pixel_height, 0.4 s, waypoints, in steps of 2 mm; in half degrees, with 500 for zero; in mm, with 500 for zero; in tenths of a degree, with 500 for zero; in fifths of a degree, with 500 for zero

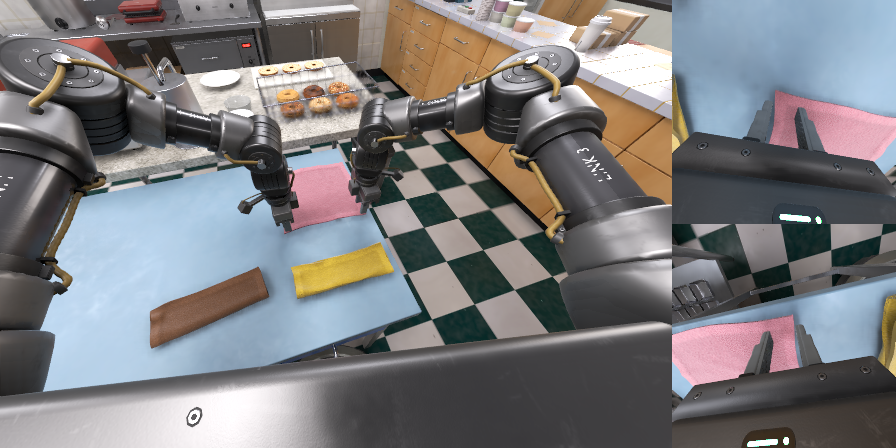R 79 542 465, -2 100 9, 29 9 -95, 33. L -148 540 397, -3 100 9, -29 -9 95, 33. Base. Head -6 54. Camera 1422, 0 81 58, 100 0 0

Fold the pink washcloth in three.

R360210427501501501500 L287227427501500500500 B500500500
